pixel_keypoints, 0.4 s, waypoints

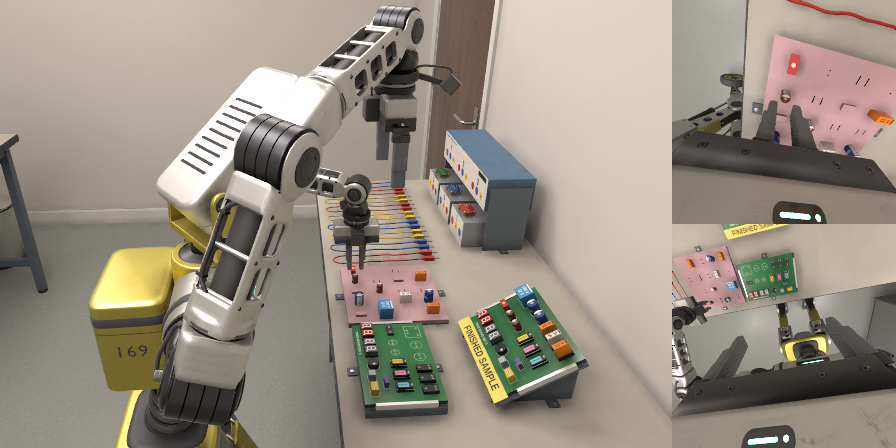R 86 -94 876, -1 89 46, 12 46 -88, 110. L 49 103 1405, -1 89 45, 100 -3 7, 20. Base. Camera 793, 1 -89 -46

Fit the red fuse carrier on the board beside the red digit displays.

R557300500 L517490537524549537508550537
